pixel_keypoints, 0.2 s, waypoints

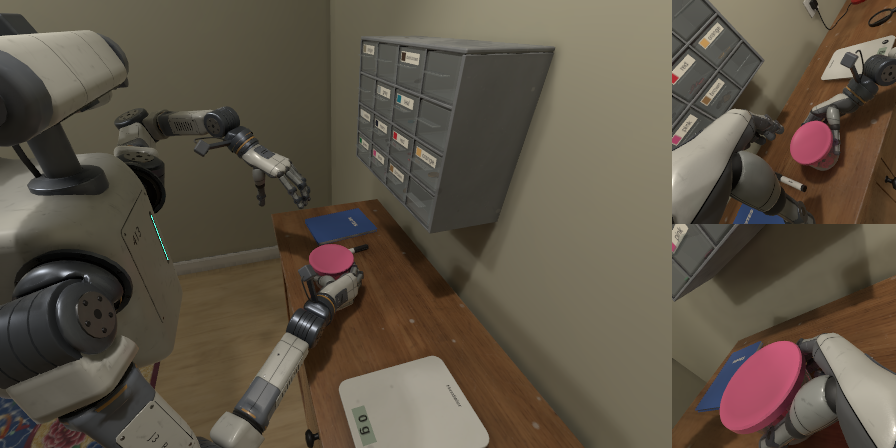R -8 118 792, -25 -25 93, 96 -16 22, 87, tips 9 -6 124, 21 97 125, 4 95 125, -12 92 121, -27 91 109. L -132 -52 743, 18 84 50, -91 -5 41, 96, tips 15 10 124, 21 -104 124, 4 -105 125, -13 -105 122, -28 -101 104. Camera 592, 0 -84 -55

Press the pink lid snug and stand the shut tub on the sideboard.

R509600500479573503513562498t501536502i500479501m501487499r500495501l500501500 L430395501425466500465467501t500500500i500499500m500500500l499498499
